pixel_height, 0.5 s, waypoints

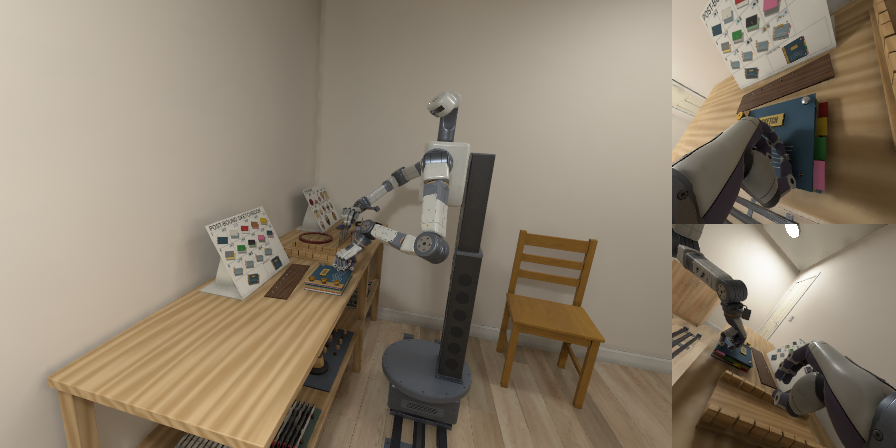R 88 429 1678, -31 76 -57, -36 -65 -67, 14, tips 15 32 124, 24 62 125, 7 61 125, -10 40 66, -21 39 59. L 64 559 1350, 0 100 0, 96 0 29, 3, tips 18 -33 106, 18 -59 108, 6 -44 63, -10 -42 57, -22 -42 51. Base. Camera 590, 1 25 97, 100 -5 0

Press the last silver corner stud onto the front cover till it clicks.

R347224161500500500501t500500500m500500500r500500500l500500500 L343271031500500499507t500506500i500494500m500500500r501501501l500500500 B500500500
